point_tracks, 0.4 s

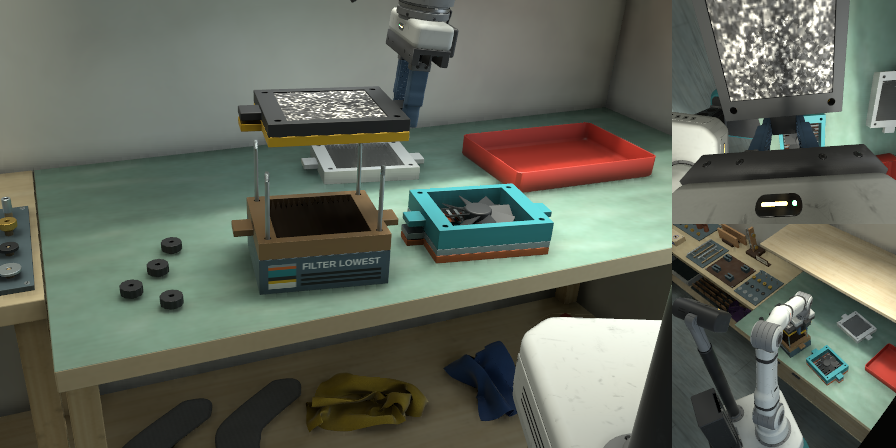R 88 -143 941, -14 90 42, -21 -44 87, 32. Camera 1302, 3 -89 -45
0: (421.0, 16.2, 0.891)
1: (409.7, 117.6, 0.919)
2: (398.0, 105.3, 0.964)

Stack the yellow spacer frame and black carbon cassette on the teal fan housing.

0: (494.3, 11.3, 0.918)
1: (476.3, 106.4, 0.959)
2: (470.6, 101.9, 0.976)
